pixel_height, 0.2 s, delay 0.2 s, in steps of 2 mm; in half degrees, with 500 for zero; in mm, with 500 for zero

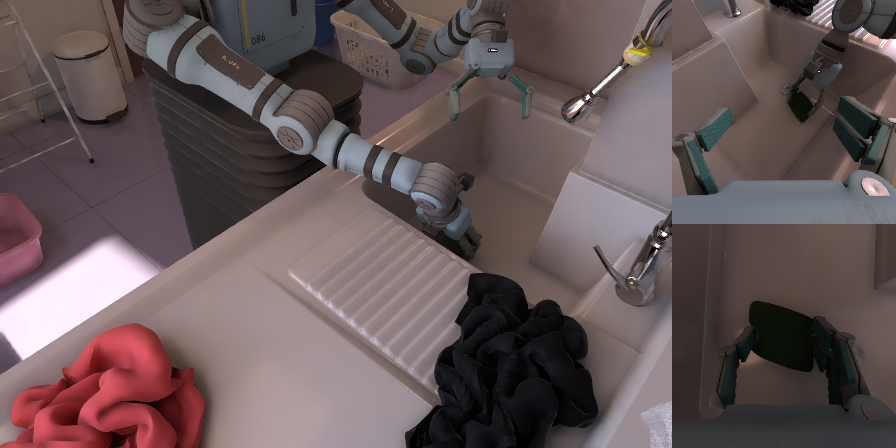R 227 749 746, 32 88 36, 76 0 -65, 70. L 286 549 866, -2 62 -79, -100 0 2, 120. Camera 1457, 0 69 73, 100 0 0

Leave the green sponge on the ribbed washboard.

R462233356509512492497 L490117454500500500500
